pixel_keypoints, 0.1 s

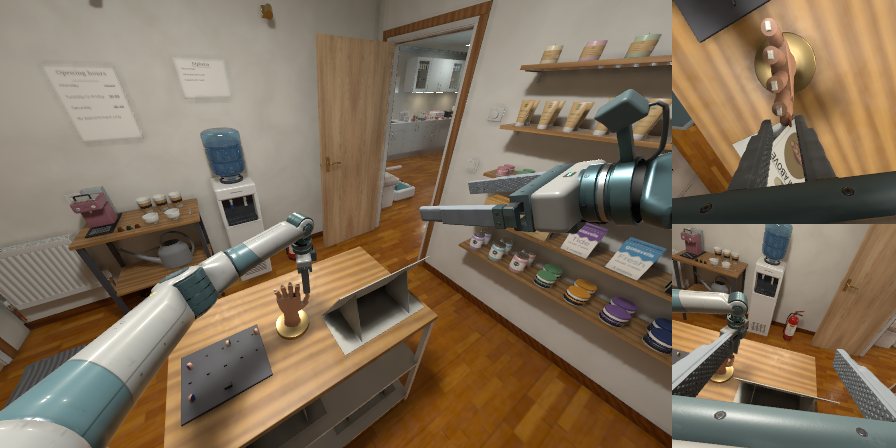R 211 -44 401, -46 -6 89, 83 -38 40, 128. L -111 231 831, 1 88 48, -21 -47 86, 28. Base. Camera 840, 0 -86 -52

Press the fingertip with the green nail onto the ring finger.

R700457499589485499640443499 L459535446461569451462583448 B500500500
